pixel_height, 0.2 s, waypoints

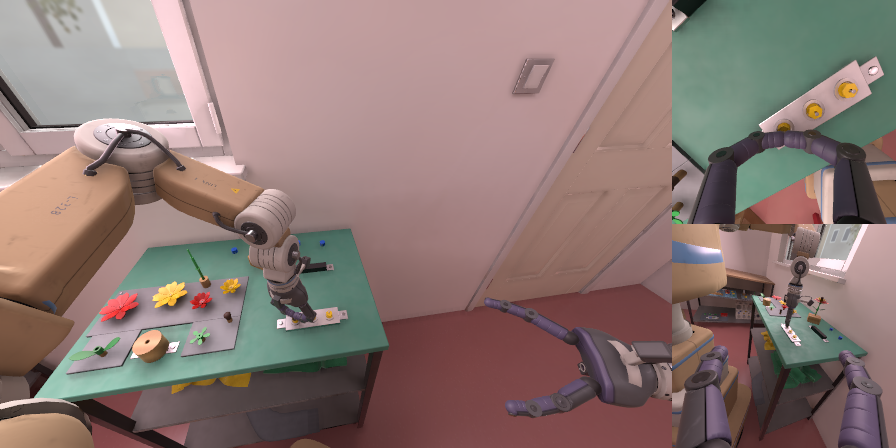R 260 363 162, -94 21 27, 23 -19 95, 126, tips 0 -74 146, 0 74 147. L -101 508 301, 3 100 6, 92 0 -40, 0, tips 0 7 129, 0 -5 130. Base. Camera 531, 0 60 80, 100 0 0

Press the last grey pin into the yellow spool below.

R503348168500500500500 L294316024500500500501t500492496i500514492 B500500500
